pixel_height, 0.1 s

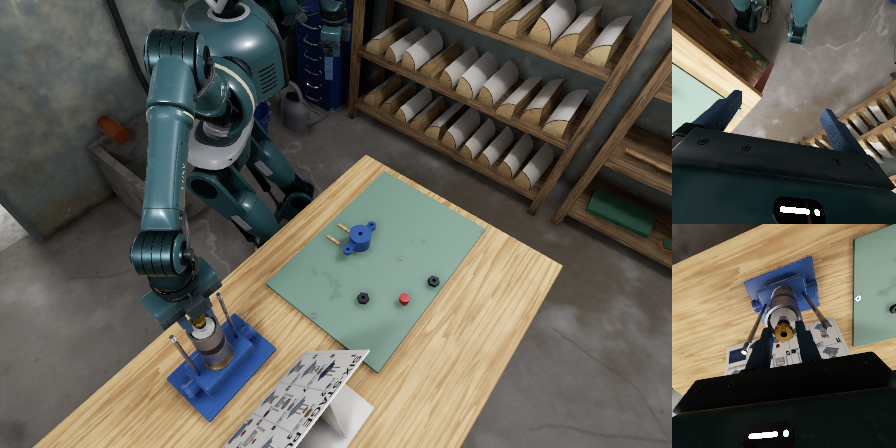R -229 695 317, 0 100 0, 69 0 72, 32. L 6 665 1083, 0 100 0, 16 0 99, 110. Base. Camera 937, 2 79 61, 100 -2 0

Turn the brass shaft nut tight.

R197317243500449500508 L331063273 B500500500
